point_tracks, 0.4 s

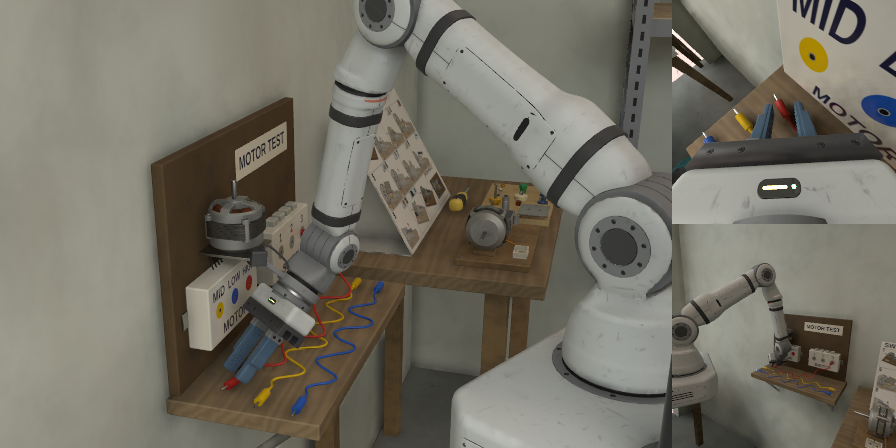R -140 209 1211, -59 80 -12, -53 -27 80, 30. Base. Camera 619, -1 -94 -33
0: (287.5, 300.3, 1.225)
1: (245.8, 374.7, 1.191)
2: (230.8, 360.5, 1.231)
base: (0.000, 0.000, 0.000)

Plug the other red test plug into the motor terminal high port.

0: (285.5, 306.7, 1.226)
1: (243.7, 381.1, 1.192)
2: (228.8, 366.8, 1.232)
